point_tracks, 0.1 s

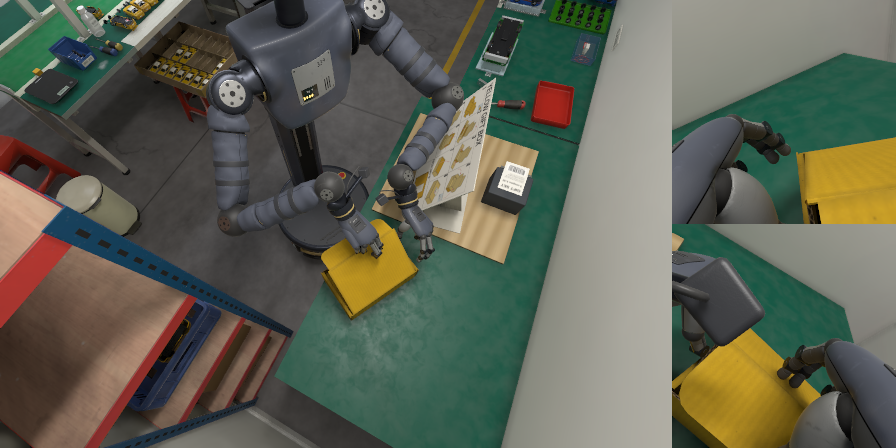R 83 51 903, 9 43 90, 68 63 -37, 68, tips 15 5 125, 24 88 126, 6 88 125, -10 41 65, -22 39 59. L 222 77 957, -12 78 62, -71 -50 50, 68, tips 15 -5 124, 24 -88 126, 7 -88 125, -10 -41 66, -21 -40 59. Base. Camera 1815, -6 -41 -91
0: (364.0, 222.8, 0.796)
1: (353.4, 231.1, 0.920)
2: (375.5, 251.2, 0.887)
3: (0.015, 0.005, 0.125)
4: (0.024, 0.088, 0.126)
5: (0.006, 0.088, 0.125)
6: (-0.010, 0.041, 0.065)
7: (-0.022, 0.039, 0.059)
10: (419.9, 217.2, 0.883)
11: (397.0, 240.8, 0.979)
12: (420.9, 256.6, 0.935)
13: (0.015, -0.005, 0.124)
14: (0.024, -0.088, 0.126)
15: (0.007, -0.088, 0.125)
16: (-0.010, -0.041, 0.066)
17: (-0.021, -0.040, 0.059)
base: (0.000, 0.000, 0.000)

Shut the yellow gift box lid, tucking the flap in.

0: (364.1, 223.6, 0.799)
1: (353.9, 232.0, 0.923)
2: (376.3, 252.2, 0.889)
3: (0.015, 0.004, 0.125)
4: (0.024, 0.089, 0.126)
5: (0.006, 0.090, 0.125)
6: (-0.010, 0.041, 0.066)
7: (-0.021, 0.039, 0.060)
10: (418.5, 219.3, 0.891)
11: (396.4, 242.7, 0.988)
12: (420.0, 258.3, 0.943)
13: (0.014, -0.005, 0.124)
15: (0.007, -0.087, 0.125)
17: (-0.022, -0.040, 0.059)
